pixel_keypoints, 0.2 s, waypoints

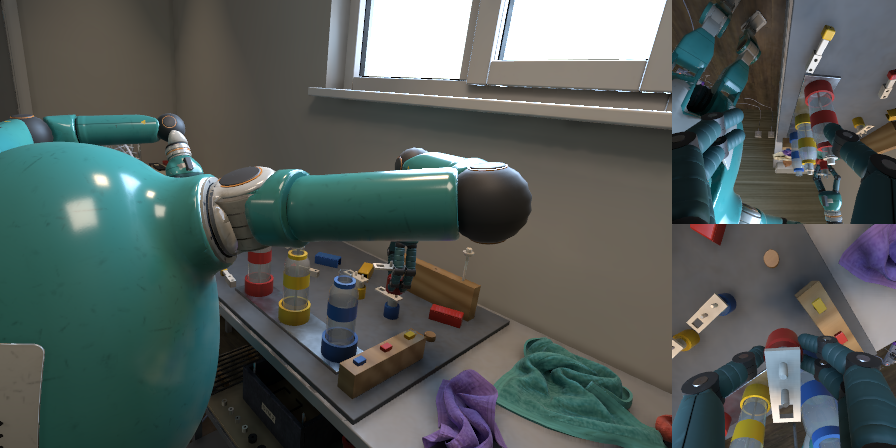R 122 115 820, -12 95 29, 9 30 -95, 28, tips 0 -25 146, 12 21 147, -12 19 147. L -343 -28 991, 35 93 -13, 72 -18 67, 80, tips 0 49 145, 12 -48 147, -12 -48 147. Base. Camera 510, 8 -95 -31

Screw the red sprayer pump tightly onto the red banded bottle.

R531449476517534454531542486t500511496i500490497m500492497 L376463553414508538380521527t500500500i500500500m500499500 B500500500
